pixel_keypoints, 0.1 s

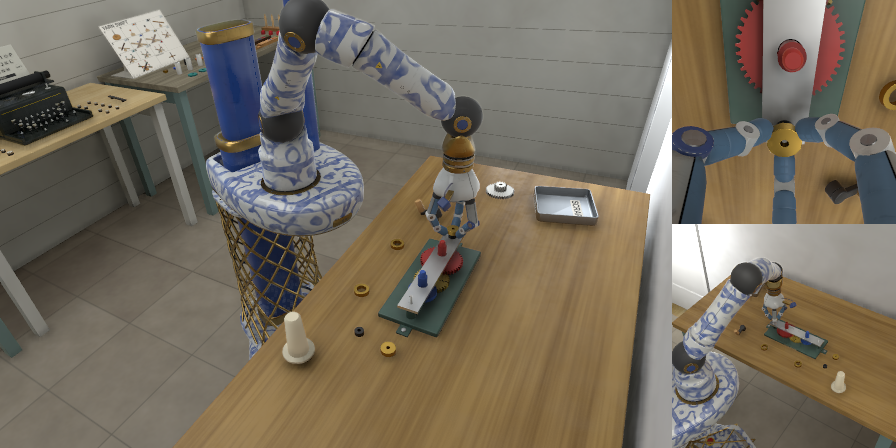R 251 10 1000, 8 82 56, -54 -44 72, 21, tips 0 -18 144, 16 10 145, -16 10 145. Base. Camera 1504, -8 -82 -57

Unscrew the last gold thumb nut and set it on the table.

R620433499622507509611502491t500506498i488495494m513495494 B500500500
